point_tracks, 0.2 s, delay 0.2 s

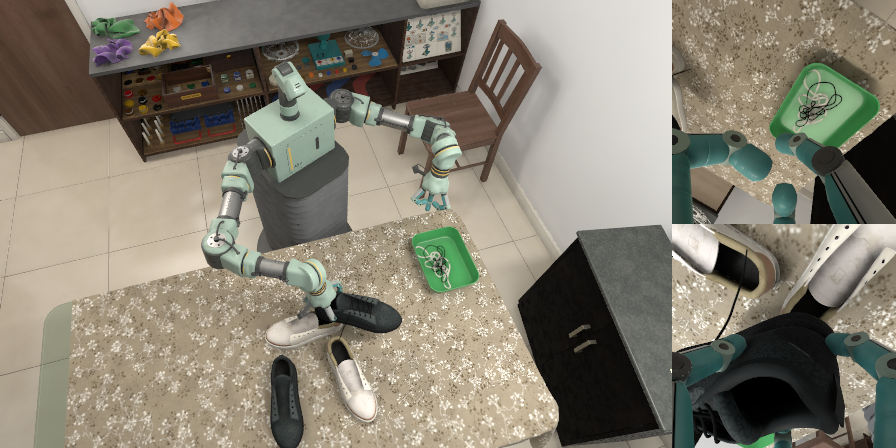R -26 267 1405, 21 52 83, -38 -74 56, 87, tips 0 -46 146, 42 24 146, -53 29 146. L 324 -57 1511, -10 73 67, 27 -63 73, 9, tips 0 0 146, 16 -10 109, -17 -9 108. Base. Camera 1564, -1 -52 -85
0: (318.4, 290.2, 1.306)
1: (333.2, 318.6, 1.376)
2: (321.2, 290.8, 1.435)
3: (0.000, -0.046, 0.146)
4: (0.042, 0.024, 0.146)
5: (-0.053, 0.029, 0.146)
10: (435.9, 179.5, 1.430)
11: (427.5, 204.3, 1.521)
12: (426.5, 209.3, 1.500)
13: (0.000, 0.000, 0.146)
14: (0.016, -0.010, 0.109)
15: (-0.017, -0.009, 0.108)
base: (0.000, 0.000, 0.000)

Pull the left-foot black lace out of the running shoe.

0: (327.0, 275.9, 1.321)
1: (344.7, 297.1, 1.405)
2: (325.2, 279.6, 1.446)
3: (0.000, -0.022, 0.140)
4: (0.011, 0.009, 0.137)
5: (-0.016, 0.008, 0.139)
10: (425.4, 184.2, 1.412)
11: (417.0, 209.0, 1.503)
12: (414.9, 213.9, 1.482)
13: (0.000, 0.000, 0.147)
